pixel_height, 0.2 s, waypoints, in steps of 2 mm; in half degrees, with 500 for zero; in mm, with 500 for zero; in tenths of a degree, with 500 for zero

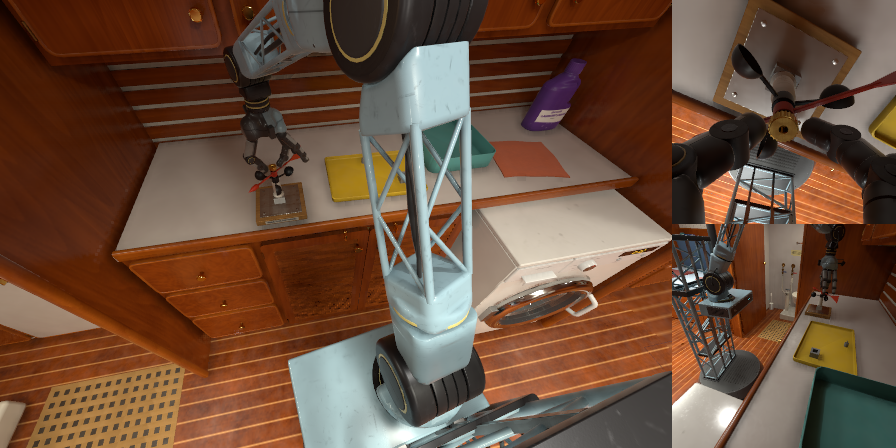R -196 508 660, 1 100 0, 82 -1 57, 27, tips 0 -27 175, 30 95 176, 0 24 177, -30 100 175. Base. Camera 1592, 0 77 64, 100 0 0

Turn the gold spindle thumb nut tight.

R271163542500456501502t500500500i500517491m500501500r500514491 B500500500
